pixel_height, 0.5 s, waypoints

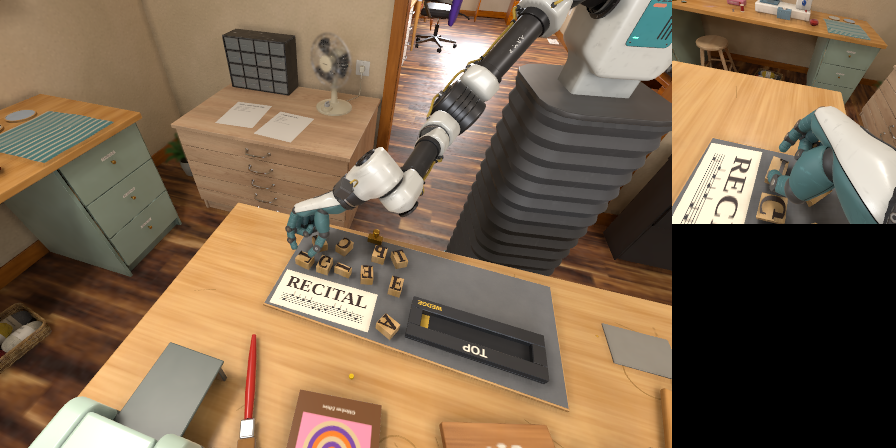R -58 502 434, -21 89 -41, -89 0 46, 14, tips 16 26 123, 16 67 124, 6 44 73, -10 40 65, -21 39 59. Base. Camera 559, 2 70 71, 100 -2 0

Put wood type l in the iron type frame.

R303252039500501500512t500492501i499508501m500500501r500500500l500500501 B500501500
